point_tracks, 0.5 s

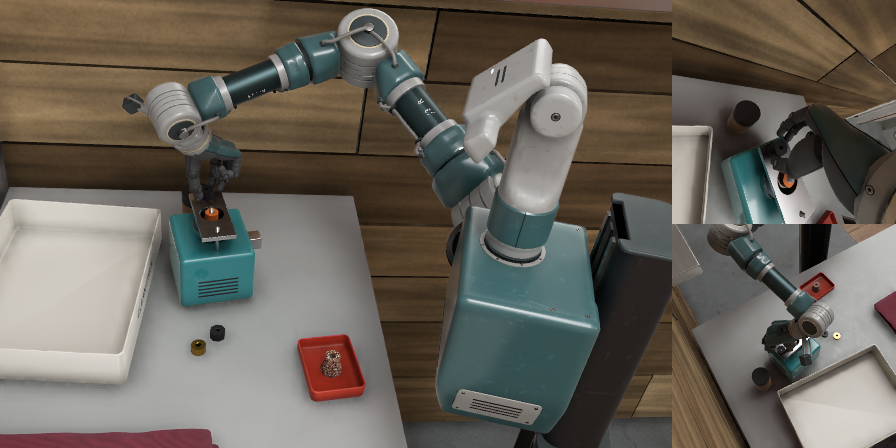R -227 -64 1368, -11 81 58, 51 -45 73, 30, tips 15 24 124, 24 69 126, 6 70 125, -10 40 66, -21 39 60. Base. Camera 953, 11 -80 -59
0: (207.2, 127.3, 1.298)
1: (197.4, 193.1, 1.349)
2: (215.3, 181.1, 1.386)
3: (0.015, 0.024, 0.124)
4: (0.024, 0.069, 0.126)
5: (0.006, 0.070, 0.125)
6: (-0.010, 0.040, 0.066)
7: (-0.021, 0.039, 0.060)
base: (0.000, 0.000, 0.000)

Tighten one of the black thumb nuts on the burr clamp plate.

0: (205.2, 127.0, 1.298)
1: (210.8, 192.8, 1.354)
2: (200.0, 181.2, 1.381)
3: (0.015, 0.029, 0.124)
4: (0.024, 0.063, 0.126)
5: (0.007, 0.065, 0.125)
7: (-0.021, 0.039, 0.059)
